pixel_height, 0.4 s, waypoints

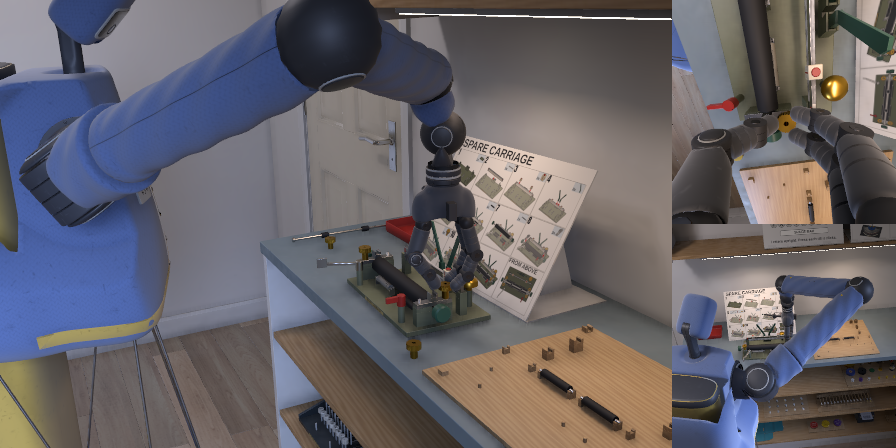R 170 502 1242, 0 100 0, 98 0 19, 12, tips 0 -18 176, 15 17 178, -15 17 178. Base. Camera 597, -1 30 95, 100 5 0

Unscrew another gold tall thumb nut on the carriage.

R444278094500411499488t500509497i500493498m500492497 B500500500
